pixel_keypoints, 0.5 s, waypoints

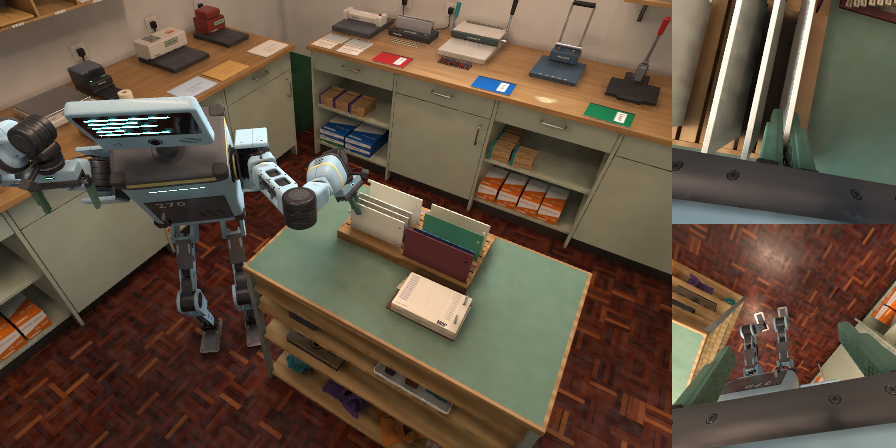R -670 -46 1113, 0 72 69, -99 11 -11, 110. L 82 -48 1560, 42 81 40, -55 58 -60, 4. Base. Camera 1166, 0 -72 -69

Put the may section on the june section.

L508420479521465481524463477
